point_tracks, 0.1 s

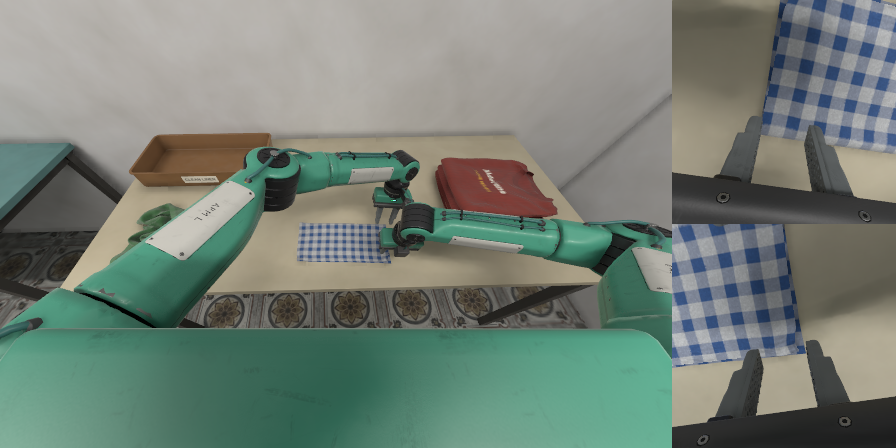R 169 82 701, -8 41 91, 100 5 6, 37. L 166 -14 771, -9 70 71, -100 -6 -7, 37. Base. Head 0 55. Camera 1485, 0 -57 -82
0: (402.4, 235.4, 0.592)
1: (379.9, 248.9, 0.699)
2: (397.9, 249.7, 0.703)
10: (392.7, 191.0, 0.686)
11: (375.2, 218.5, 0.769)
12: (391.4, 219.5, 0.773)
base: (0.000, 0.000, 0.000)
head: (0.001, 0.958)

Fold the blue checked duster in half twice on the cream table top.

0: (401.7, 236.7, 0.599)
1: (379.5, 249.9, 0.706)
2: (397.3, 250.7, 0.709)
10: (392.3, 192.5, 0.692)
11: (374.9, 219.6, 0.775)
12: (391.1, 220.5, 0.779)
